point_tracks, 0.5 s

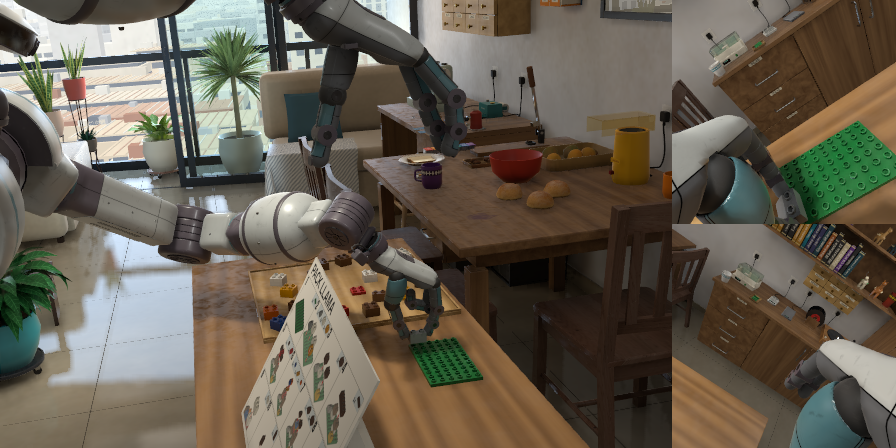R 52 -88 839, 7 95 30, 98 -13 18, 119, tips 21 -14 152, 30 130 154, 6 130 155. L 152 198 1448, 7 95 29, -98 12 -15, 12, tips 21 -36 153, 23 -82 155, 9 -55 79. Base. Camera 684, -7 -95 -30
0: (375.5, 32.2, 0.803)
1: (320.0, 150.8, 0.827)
2: (441.4, 136.7, 0.851)
3: (0.021, -0.014, 0.152)
4: (0.030, 0.130, 0.154)
5: (0.006, 0.130, 0.155)
10: (412.3, 267.9, 1.413)
11: (406.6, 327.9, 1.445)
12: (422.8, 325.6, 1.450)
13: (0.021, -0.036, 0.153)
14: (0.023, -0.082, 0.155)
15: (0.009, -0.055, 0.079)
base: (0.000, 0.000, 0.000)

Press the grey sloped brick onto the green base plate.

0: (375.3, 31.9, 0.803)
1: (319.9, 150.6, 0.827)
2: (441.3, 136.5, 0.851)
10: (413.2, 273.5, 1.418)
11: (410.5, 332.7, 1.452)
12: (420.6, 331.2, 1.455)
13: (0.023, -0.054, 0.148)
14: (0.026, -0.063, 0.149)
15: (0.009, -0.056, 0.078)
